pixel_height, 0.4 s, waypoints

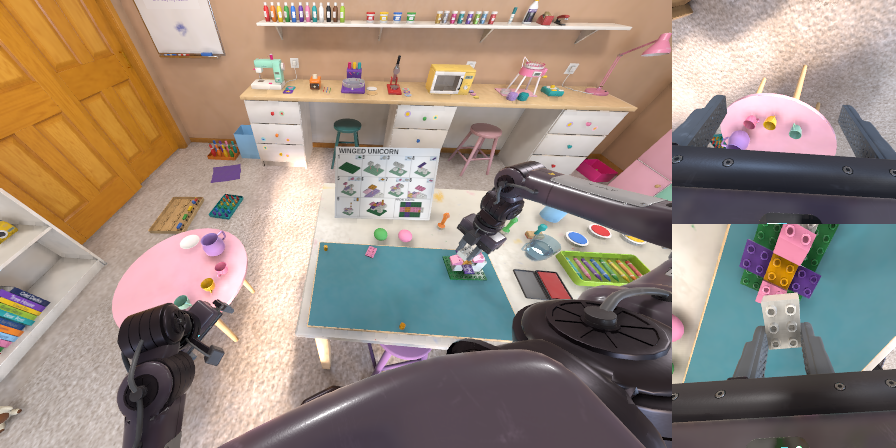R 411 590 407, -1 100 0, 47 0 -88, 30. L -303 575 167, -7 96 26, -54 18 -82, 110. Base. Head -22 48. Camera 732, 0 74 67, 100 0 0

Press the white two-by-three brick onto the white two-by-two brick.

R490248138500551499470 L209331157 B500500500 E500500
